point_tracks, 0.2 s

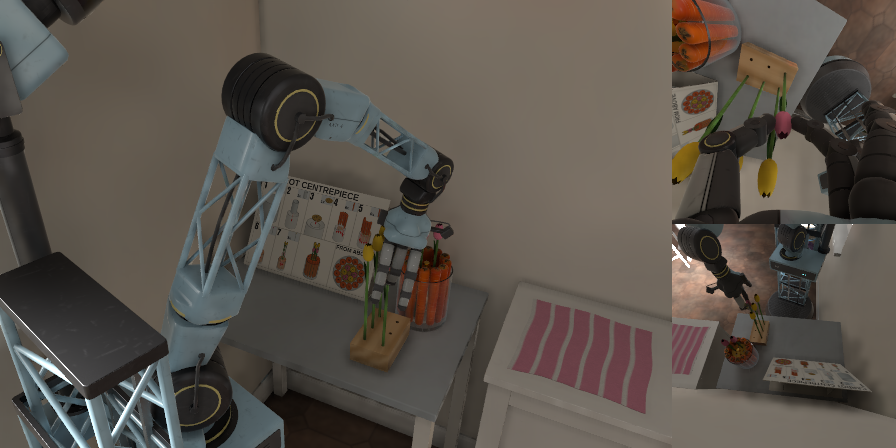R 126 112 1356, -22 82 52, -11 51 -85, 18, tips 0 -23 175, 30 107 170, 0 18 178, -30 107 170. Base. Camera 1806, 2 -86 -51
0: (404.5, 228.7, 1.293)
1: (390.1, 266.7, 1.372)
2: (389.5, 276.2, 1.339)
3: (0.000, -0.023, 0.175)
4: (0.030, 0.107, 0.170)
5: (0.000, 0.018, 0.178)
6: (-0.030, 0.107, 0.170)
base: (0.000, 0.000, 0.000)

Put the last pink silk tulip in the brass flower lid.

0: (405.3, 220.4, 1.282)
1: (390.6, 260.9, 1.354)
2: (390.3, 266.7, 1.334)
3: (0.000, -0.015, 0.173)
4: (0.030, 0.099, 0.175)
5: (0.000, 0.007, 0.174)
6: (-0.030, 0.099, 0.175)
